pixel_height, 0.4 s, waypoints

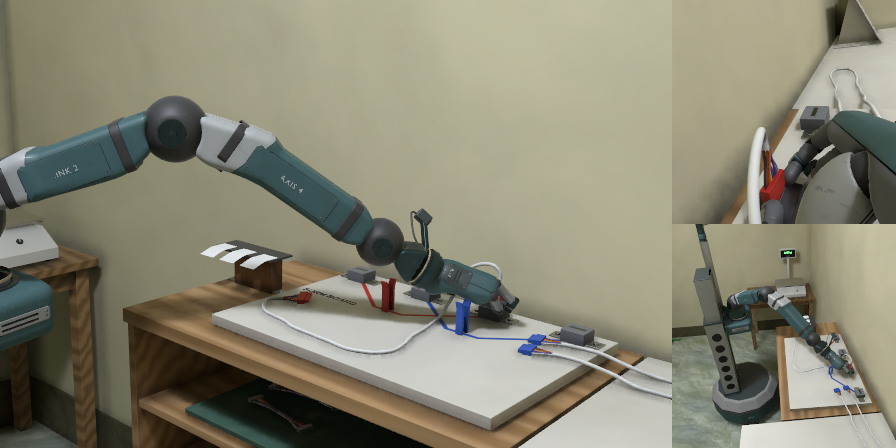R 272 464 1357, 51 64 58, 75 0 -66, 13, tips 20 27 108, 17 64 109, 7 46 61. Base. Camera 505, 0 24 97, 100 -2 0

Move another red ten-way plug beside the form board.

R494308036500500500487t501526485i506474482m500500501 B500500500
